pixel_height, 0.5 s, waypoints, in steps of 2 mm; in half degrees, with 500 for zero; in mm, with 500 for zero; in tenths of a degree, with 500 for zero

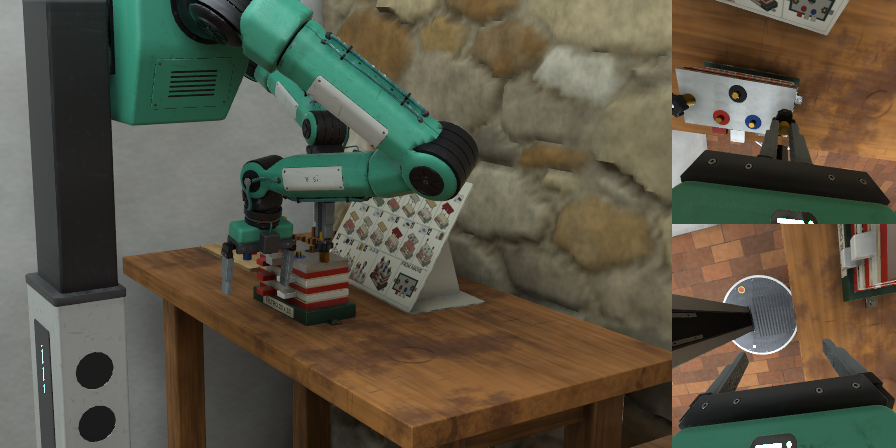R -146 511 1830, -11 98 15, 85 1 53, 110. L -22 453 2011, -1 100 -1, 52 0 -85, 16. Base. Camera 1457, 0 21 98, 100 0 0

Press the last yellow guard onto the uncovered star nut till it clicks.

R255282473500500500501 L323230502500500500514 B500500500
